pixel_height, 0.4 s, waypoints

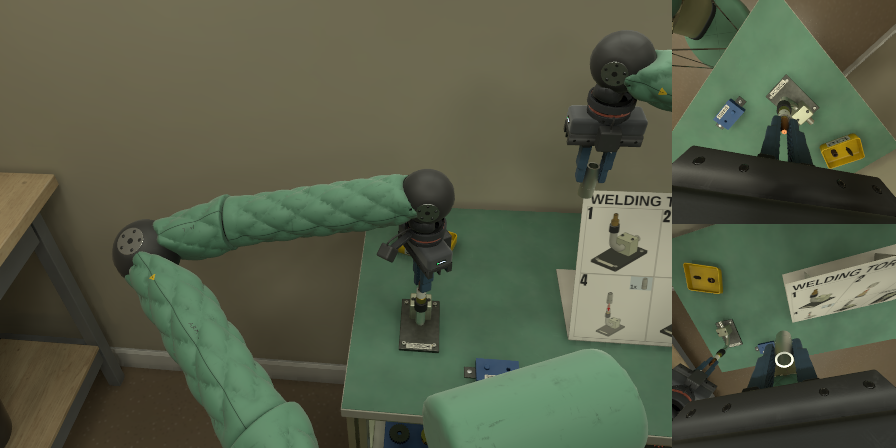R 389 675 822, 0 100 0, 99 0 -13, 24. L 106 862 760, 0 100 0, -39 0 92, 11. Camera 1038, -4 68 73, 100 6 0

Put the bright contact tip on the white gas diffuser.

R590173363500500500476 L422282173500498500510
